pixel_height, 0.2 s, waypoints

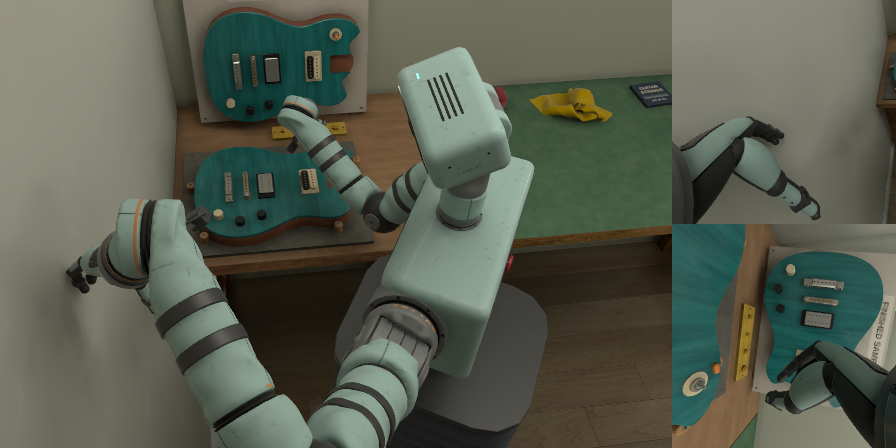R -23 1067 1249, 59 71 38, -54 0 84, 8, tips 13 24 105, 13 54 105, 5 37 63. L -258 680 455, 0 100 0, 92 0 -39, 81, tips 13 10 103, 18 -89 104, 4 -90 105. Base. Camera 1223, 1 76 65, 100 -2 0

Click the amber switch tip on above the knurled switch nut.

R318124135499500499500t500500499i500501500m500500500 L120293544500500500500m500500500 B500500500
